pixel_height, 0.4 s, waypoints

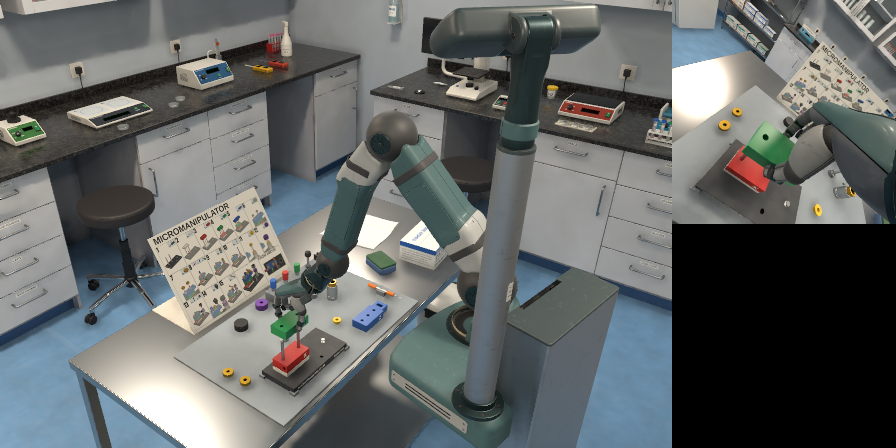R -118 958 1212, -5 100 -6, -79 0 61, 29, tips 15 17 125, 15 76 125, 6 45 62. Base. Camera 1125, 0 49 87, 100 0 0

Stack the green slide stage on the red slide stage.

R289325152500502502485t500511499i501490498m500500500
